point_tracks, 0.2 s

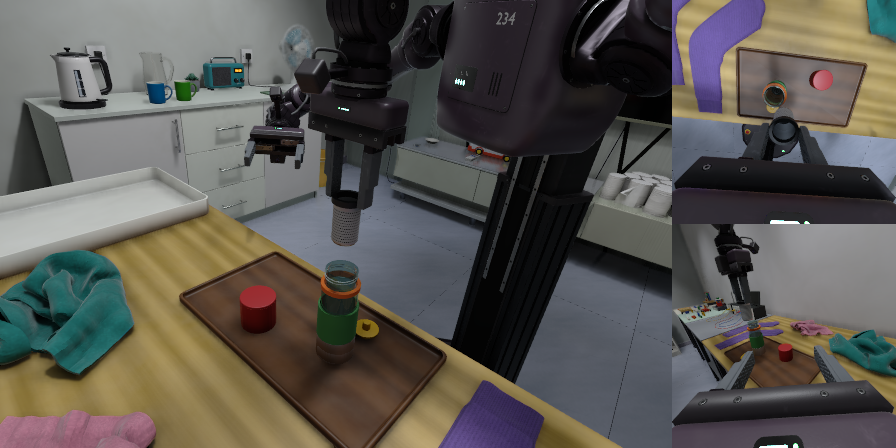R -123 -124 729, 2 58 -82, -100 -5 -6, 85. L 17 -41 481, -7 88 46, -76 -35 55, 42. Base. Camera 427, 7 -89 -46
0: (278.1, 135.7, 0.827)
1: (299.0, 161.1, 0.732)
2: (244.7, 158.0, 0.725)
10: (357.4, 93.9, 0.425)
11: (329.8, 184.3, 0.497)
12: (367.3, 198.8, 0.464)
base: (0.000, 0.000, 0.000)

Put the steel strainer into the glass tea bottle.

0: (277.9, 135.9, 0.825)
1: (298.8, 161.4, 0.731)
2: (244.4, 158.3, 0.724)
10: (356.7, 106.8, 0.401)
11: (330.8, 201.3, 0.470)
12: (364.1, 215.2, 0.441)
